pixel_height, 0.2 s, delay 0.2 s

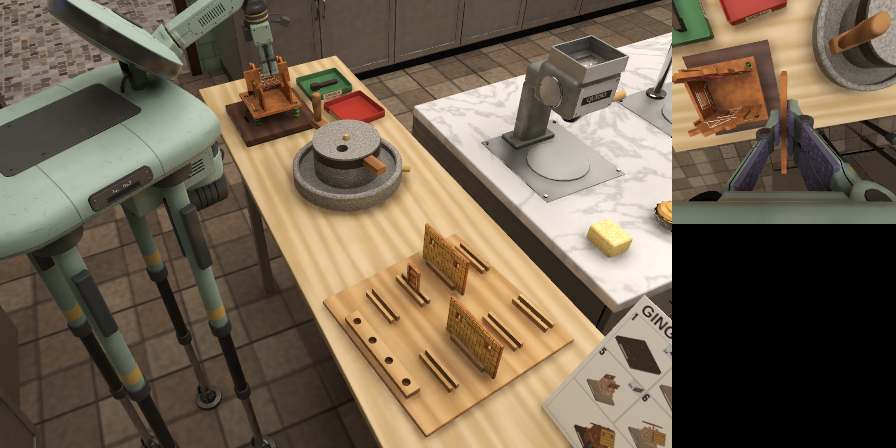R -229 793 1493, 9 100 -1, 23 -3 -97, 6. Base. Camera 1045, -3 69 72, 100 5 0

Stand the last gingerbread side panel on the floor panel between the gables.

R273058241500481510494 B500500500
